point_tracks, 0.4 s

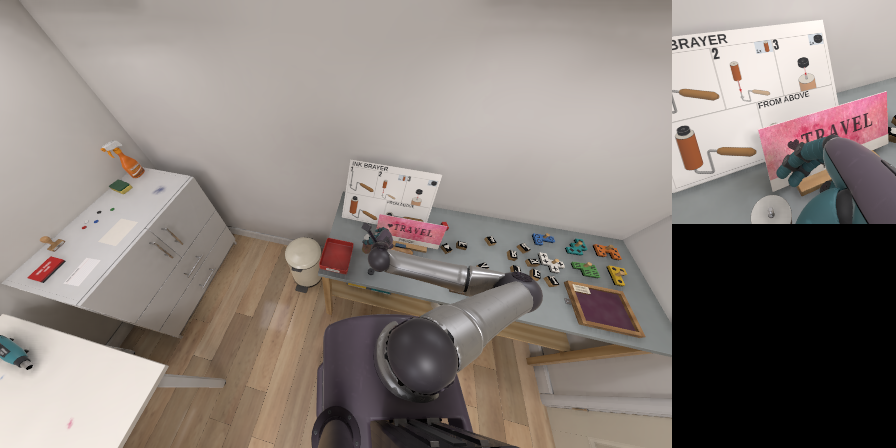R 149 54 941, -36 6 93, 81 -48 34, 61, tips 15 9 124, 23 84 126, 6 85 125, -10 40 66, -21 39 60. Camera 960, 0 -58 -81
0: (387.6, 235.8, 0.830)
1: (363.5, 240.9, 0.928)
2: (378.2, 231.2, 0.955)
3: (0.015, 0.009, 0.124)
4: (0.023, 0.084, 0.126)
5: (0.006, 0.085, 0.125)
6: (-0.010, 0.040, 0.066)
7: (-0.021, 0.039, 0.060)

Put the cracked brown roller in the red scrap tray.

0: (383.4, 240.0, 0.873)
1: (362.2, 243.5, 0.973)
2: (373.6, 236.0, 0.996)
3: (0.015, 0.017, 0.124)
4: (0.023, 0.076, 0.126)
5: (0.007, 0.076, 0.125)
7: (-0.022, 0.039, 0.059)
